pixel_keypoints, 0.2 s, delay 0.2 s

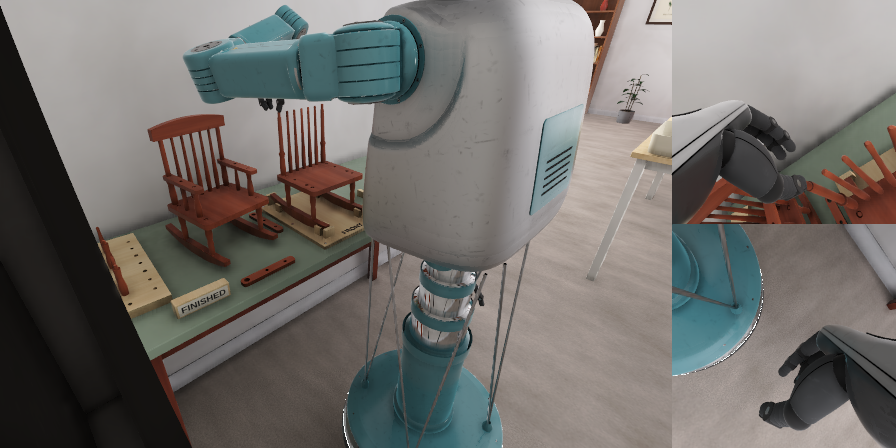R 450 262 1176, 50 87 -2, -56 34 76, 24, tips 15 19 124, 16 74 126, 6 43 74. L -176 -330 1002, 1 87 50, 75 33 -57, 30, tips 15 -23 124, 24 -68 126, 6 -69 125. Base. Camera 1260, 0 -87 -49

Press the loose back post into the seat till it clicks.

R617570500642615497629619503t500500501i500500500m500500501 L433242491443315489429311494t501502501i500500500m500500500 B500500500
